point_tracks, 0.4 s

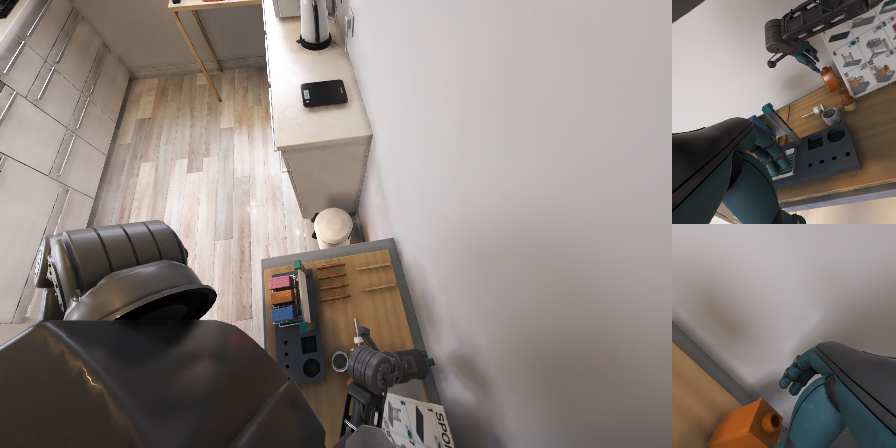R 200 394 631, 14 62 77, 98 -19 -3, 68, tips 15 5 124, 23 88 125, 6 89 126, -10 41 66. L -325 417 537, 10 29 95, -85 53 -7, 52, tips 15 -13 125, 23 -81 126, 7 -80 125, -10 -40 66. Base. Camera 887, 0 -39 -92
0: (411.3, 356.0, 0.538)
1: (390.6, 365.5, 0.632)
2: (421.7, 360.1, 0.629)
3: (0.015, 0.005, 0.124)
4: (0.023, 0.088, 0.125)
5: (0.006, 0.089, 0.126)
6: (-0.010, 0.041, 0.066)
10: (156.4, 425.0, 0.423)
11: (186.2, 405.7, 0.534)
12: (212.9, 388.1, 0.539)
13: (0.015, -0.013, 0.125)
14: (0.023, -0.081, 0.126)
15: (0.007, -0.080, 0.125)
16: (-0.010, -0.040, 0.066)
base: (0.000, 0.000, 0.000)

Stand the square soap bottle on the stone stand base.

0: (419.9, 351.6, 0.548)
1: (395.4, 365.5, 0.633)
2: (425.7, 359.6, 0.639)
3: (0.015, 0.005, 0.125)
4: (0.023, 0.088, 0.126)
10: (156.5, 425.0, 0.423)
11: (186.1, 405.8, 0.534)
12: (212.9, 388.2, 0.539)
